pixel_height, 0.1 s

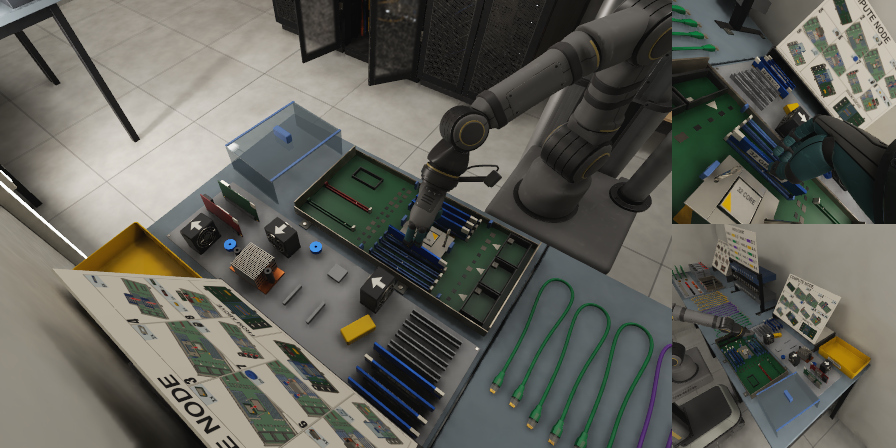R 130 618 400, 0 100 1, -63 0 -78, 9, tips 13 28 105, 18 50 106, 4 50 106. Base. Camera 684, -4 81 58, 100 5 0

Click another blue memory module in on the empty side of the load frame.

R415234067500500500491t500506500i500494500m500494500 B500500500
